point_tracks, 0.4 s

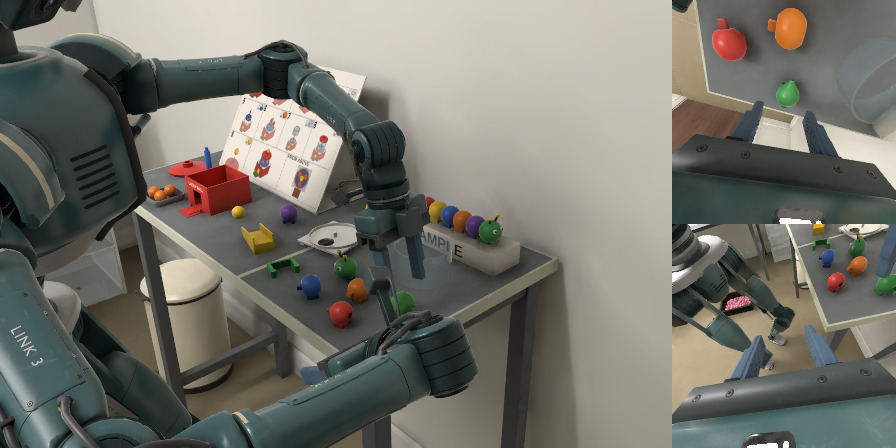R -4 169 789, -48 22 85, 79 -31 53, 56. L 102 83 987, 20 94 28, 73 -33 60, 56. Base. Camera 574, -5 -90 -43
0: (386.1, 358.6, 0.687)
1: (306.0, 376.4, 0.769)
2: (356.3, 349.8, 0.809)
10: (388.4, 202.9, 0.954)
11: (418.9, 268.7, 1.010)
12: (385.3, 288.0, 0.964)
base: (0.000, 0.000, 0.000)

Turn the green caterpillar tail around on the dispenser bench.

10: (387.5, 223.0, 0.973)
11: (418.1, 286.2, 1.029)
12: (384.6, 306.0, 0.985)
